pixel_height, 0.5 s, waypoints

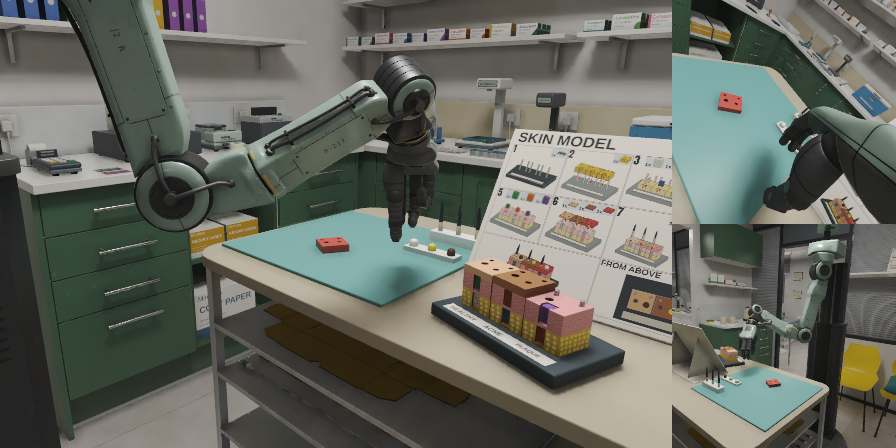R 116 236 852, 1 100 1, 31 -1 95, 73, tips 19 10 149, 31 102 150, 8 102 150, -13 48 80. Base. Camera 347, 0 27 96, 100 -1 0

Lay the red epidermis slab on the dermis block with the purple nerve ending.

R335225061501434501500t500500500i500499500m500499500r500500500 B500500500
